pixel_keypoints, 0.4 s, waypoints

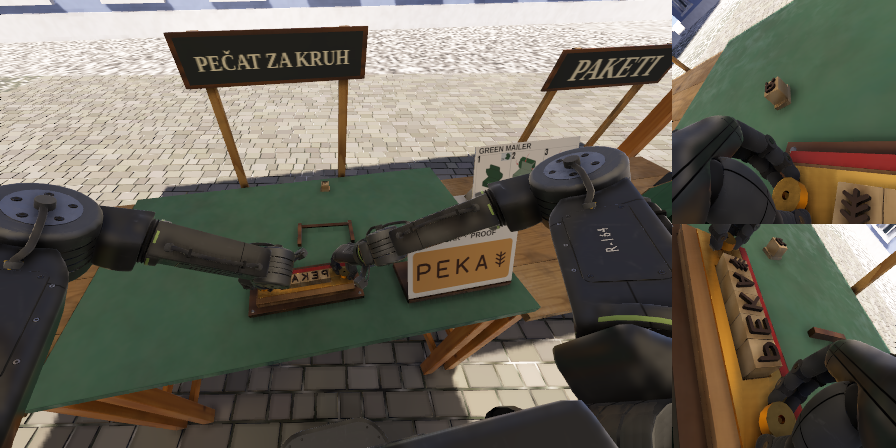R 22 132 655, 2 69 72, -78 -44 44, 22, tips 13 22 104, 20 56 106, 6 57 105, -8 34 56, -18 33 50. L -184 158 631, 2 69 72, 82 40 -40, 22, tips 12 -23 104, 20 -56 105, 5 -59 105, -8 -34 55, -18 -33 50. Base. Camera 613, 0 -69 -73

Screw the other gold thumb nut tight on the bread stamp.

R507528499509575504504566495t501515495i499492497m500494498r500500497l500500499 L416547496430592501425583494t502486496i499507498m500507497r500500498l500500498 B499501500
